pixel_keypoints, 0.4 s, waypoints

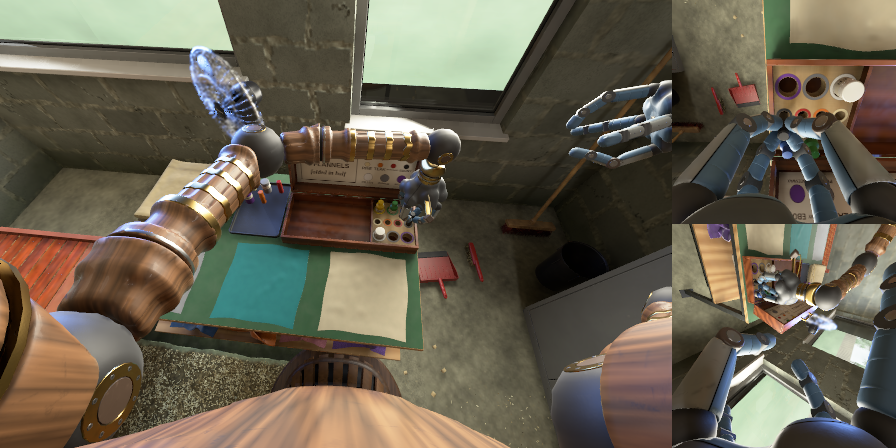R 536 -191 575, -79 11 60, -28 -94 -20, 40, tips 0 -30 179, 146 0 157, 0 30 179, -146 0 157. L 248 -28 844, 1 53 85, -77 55 -33, 13, tips 0 16 179, 16 0 179, 0 -17 178, -16 0 179. Camera 1630, 0 -53 -85

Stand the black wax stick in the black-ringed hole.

R823341500741388499738351501i500500501m500500500r500500500 L584454511572491513576486508t500494497i490501494m501508496r510500495
